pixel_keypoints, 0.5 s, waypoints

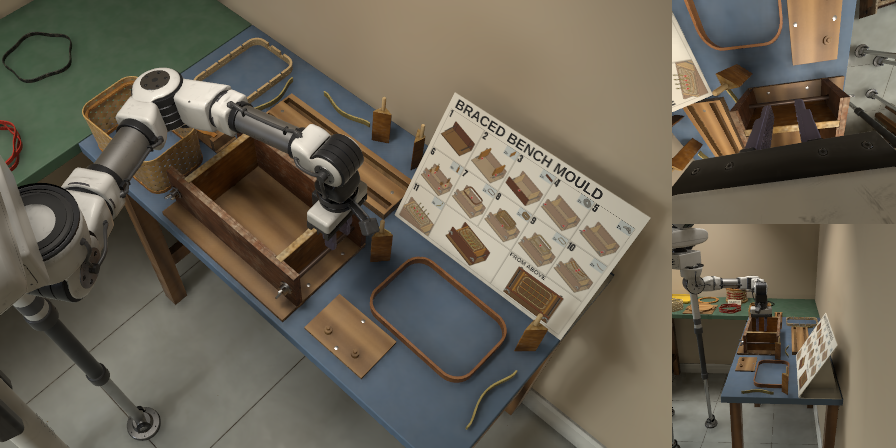R 3 21 1289, 0 54 84, -62 66 -42, 30. Base. Camera 1264, -1 -54 -84

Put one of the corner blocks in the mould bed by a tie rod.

R500460500509502500492529500 B598529480
